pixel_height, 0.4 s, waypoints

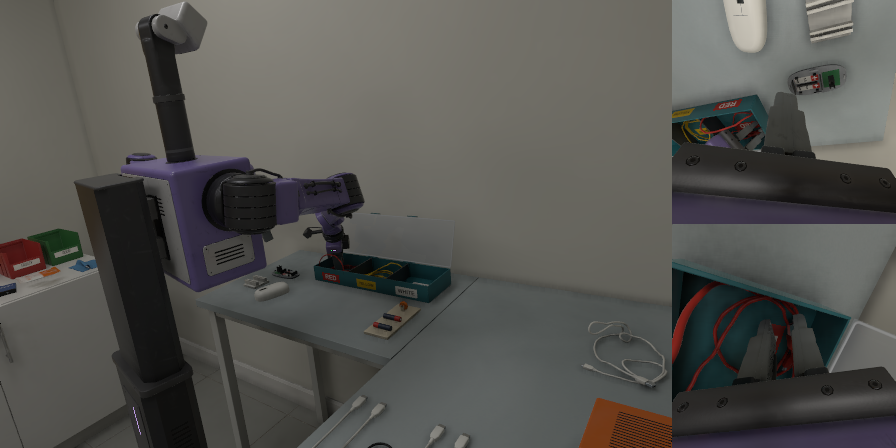R -52 542 1471, 4 91 40, 10 -41 91, 21. L -269 410 1429, 22 98 1, -40 8 91, 0. Base. Camera 573, -3 26 96, 99 12 0

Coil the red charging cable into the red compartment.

R337228160494537512500 L267236163 B500500500
